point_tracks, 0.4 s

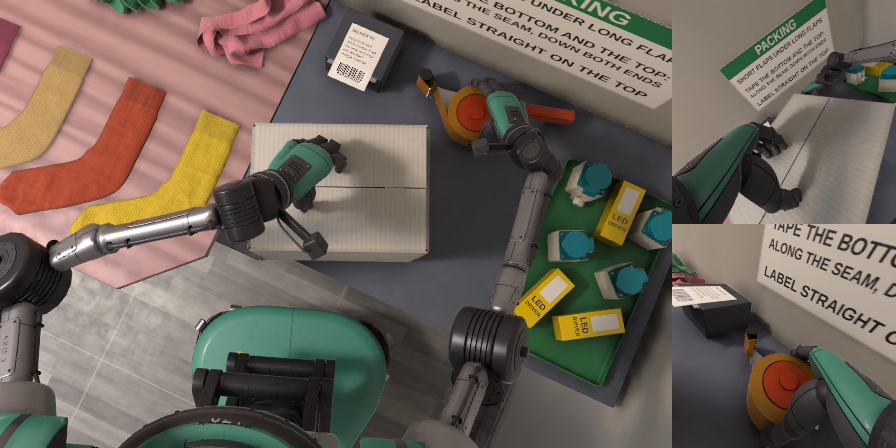R 266 -205 1198, -32 0 95, 4 -100 2, 96, tips 16 -8 122, 21 113 119, 4 107 125, -12 105 121, -28 103 103. L -22 -60 964, 14 17 98, -57 82 -6, 59, tips 14 -10 124, 21 -84 125, 4 -84 125, -13 -85 122, -28 -87 109. Base. Camera 1199, -1 -12 -99
0: (508.6, 105.7, 1.085)
1: (470.8, 146.9, 1.197)
2: (473.2, 87.4, 1.199)
3: (0.016, -0.008, 0.122)
4: (0.021, 0.113, 0.119)
5: (0.004, 0.107, 0.125)
6: (-0.012, 0.105, 0.121)
7: (-0.028, 0.103, 0.103)
10: (306.8, 164.0, 0.847)
11: (306.3, 205.0, 0.962)
12: (335.4, 163.6, 0.967)
13: (0.014, -0.010, 0.124)
14: (0.021, -0.084, 0.125)
15: (0.004, -0.084, 0.125)
16: (-0.013, -0.085, 0.122)
17: (-0.028, -0.087, 0.109)
base: (0.000, 0.000, 0.000)

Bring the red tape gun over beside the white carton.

0: (509.4, 103.9, 1.079)
1: (471.5, 143.7, 1.191)
2: (473.7, 87.8, 1.193)
3: (0.014, 0.010, 0.124)
4: (0.021, 0.096, 0.124)
5: (0.004, 0.091, 0.126)
7: (-0.028, 0.104, 0.103)
10: (306.8, 164.8, 0.853)
11: (306.3, 206.0, 0.968)
12: (335.2, 164.6, 0.973)
13: (0.017, -0.010, 0.124)
14: (0.021, -0.083, 0.125)
15: (0.003, -0.085, 0.125)
17: (-0.028, -0.087, 0.110)
